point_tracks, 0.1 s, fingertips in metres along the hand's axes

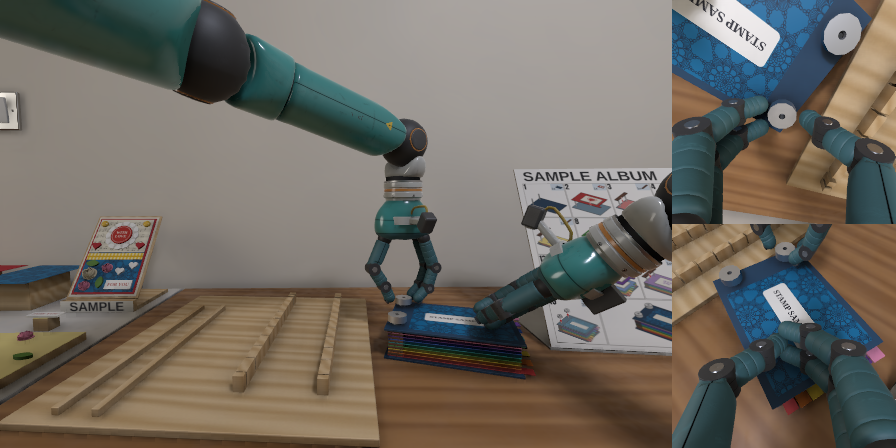R 198 116 426, -54 58 61, 72 -6 69, 0, tips 0 -5 145, 12 4 146, -12 3 145. L 106 109 526, 1 100 8, -98 3 -22, 26, tips 0 22 145, 12 -22 146, -12 -21 147. Base. Head 36 4. Camera 213, 0 -100 -8
0: (579.9, 266.3, 0.353)
1: (484.8, 315.1, 0.419)
2: (490.9, 311.3, 0.433)
3 thumb: (0.000, -0.005, 0.145)
4 index: (0.012, 0.004, 0.146)
5 middle: (-0.012, 0.003, 0.145)
10: (401.8, 216.1, 0.517)
11: (387.7, 292.2, 0.521)
12: (414.8, 290.2, 0.531)
13 thumb: (0.000, 0.022, 0.145)
14 index: (0.012, -0.022, 0.146)
15 middle: (-0.012, -0.021, 0.147)
base: (0.000, 0.000, 0.000)
head: (0.620, 0.077)

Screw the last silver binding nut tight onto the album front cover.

0: (580.3, 269.2, 0.353)
1: (485.4, 318.0, 0.419)
2: (491.5, 314.1, 0.432)
3 thumb: (0.000, -0.002, 0.144)
4 index: (0.012, 0.002, 0.146)
5 middle: (-0.012, 0.003, 0.146)
10: (401.6, 217.3, 0.518)
11: (389.5, 292.9, 0.524)
12: (412.8, 291.6, 0.530)
13 thumb: (0.000, 0.018, 0.145)
14 index: (0.012, -0.018, 0.146)
15 middle: (-0.012, -0.016, 0.147)
